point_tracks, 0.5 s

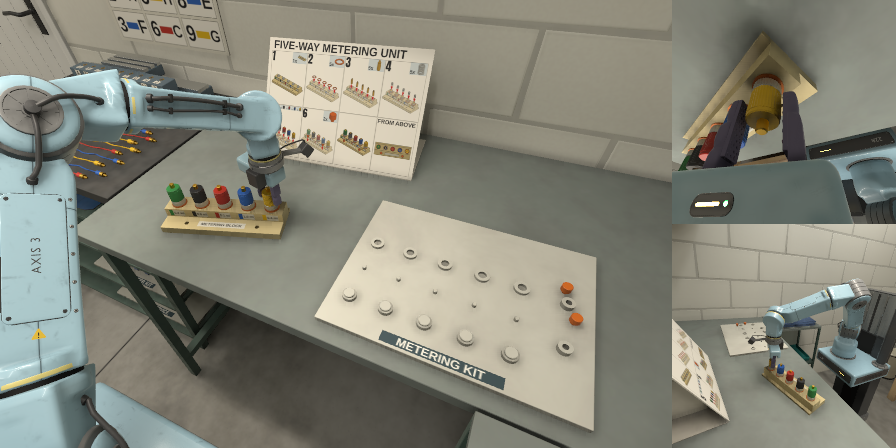R -130 -54 810, 6 71 71, 76 43 -49, 37. Base. Camera 599, -5 -71 -70
0: (263.4, 150.5, 0.725)
1: (265.3, 192.4, 0.824)
2: (283.3, 202.9, 0.796)
base: (0.000, 0.000, 0.000)

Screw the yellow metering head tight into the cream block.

0: (266.2, 145.2, 0.736)
1: (263.8, 195.2, 0.816)
2: (289.5, 189.1, 0.826)
